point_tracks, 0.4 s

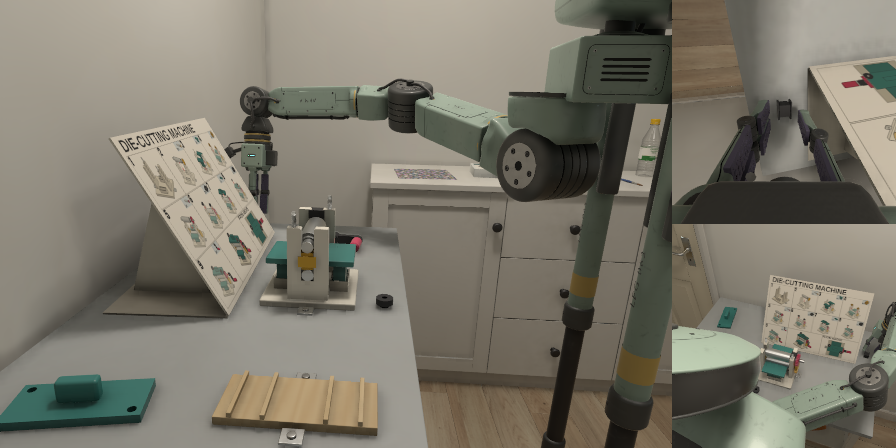R -194 -42 1151, -4 99 10, -14 10 -99, 36. Base. Camera 1118, 2 -96 -28
0: (256.0, 155.4, 1.138)
1: (258.2, 204.8, 1.178)
2: (251.1, 206.2, 1.123)
base: (0.000, 0.000, 0.000)

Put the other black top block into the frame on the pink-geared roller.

0: (255.6, 162.4, 1.139)
1: (256.2, 211.8, 1.167)
2: (252.2, 212.8, 1.137)
